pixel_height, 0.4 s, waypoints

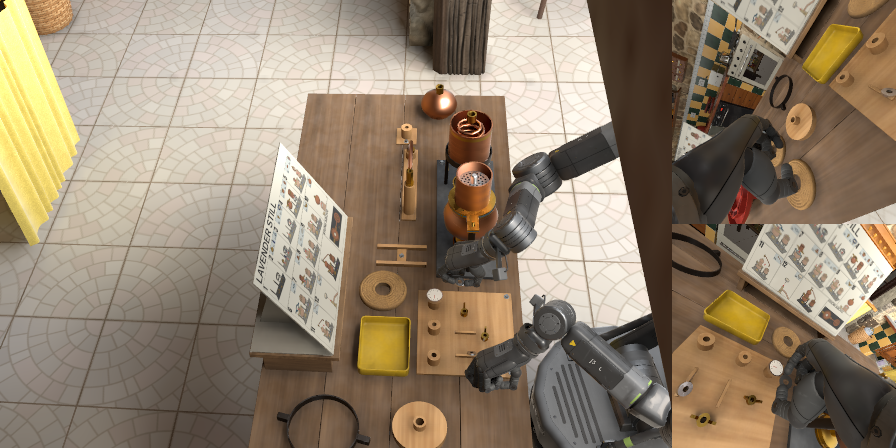R 207 1516 1130, -1 100 0, -97 -1 24, 9, tips 17 30 106, 18 63 108, 7 45 64, -10 42 58, -22 41 53. L 243 1491 835, -3 94 -34, 100 0 -9, 14, tips 17 -27 106, 18 -68 108, 6 -44 74, -10 -40 66, -22 -39 60. Base. Camera 1636, -4 75 66, 100 5 0

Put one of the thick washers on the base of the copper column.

R465218239500468500496t500502499i501497498m500500500r500499501l500500500 L491389145500500500501t500500500i500500500m500500500r500500500l500500500 B500500500
